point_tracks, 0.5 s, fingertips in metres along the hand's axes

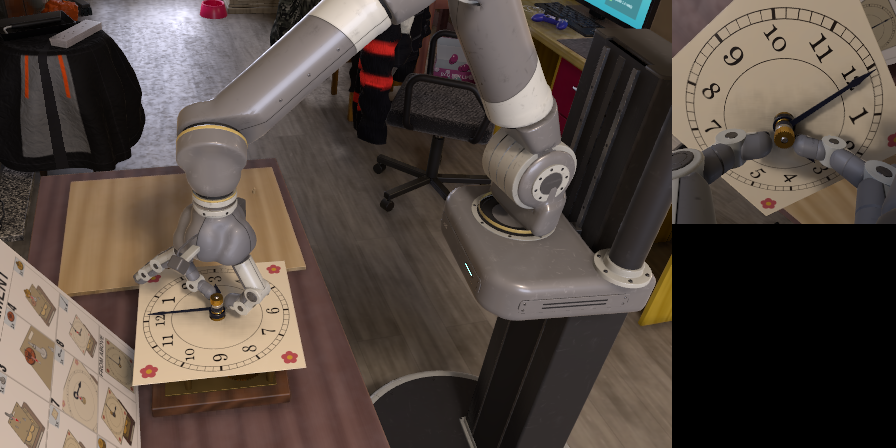R -178 116 968, -7 80 59, -89 -32 33, 19, tips 0 -23 158, 30 125 157, 0 19 159, -30 122 159. Base. Camera 1640, 7 -80 -59
0: (215.8, 236.9, 0.897)
1: (229.6, 303.5, 0.962)
2: (208.3, 294.3, 0.974)
3 thumb: (0.000, -0.023, 0.158)
4 index: (0.030, 0.125, 0.157)
5 middle: (0.000, 0.019, 0.159)
6 ring: (-0.030, 0.122, 0.159)
base: (0.000, 0.000, 0.000)

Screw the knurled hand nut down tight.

0: (212.8, 239.5, 0.892)
1: (226.6, 306.2, 0.956)
2: (205.4, 297.0, 0.969)
3 thumb: (0.000, -0.021, 0.158)
5 middle: (0.000, 0.019, 0.160)
6 ring: (-0.030, 0.125, 0.156)
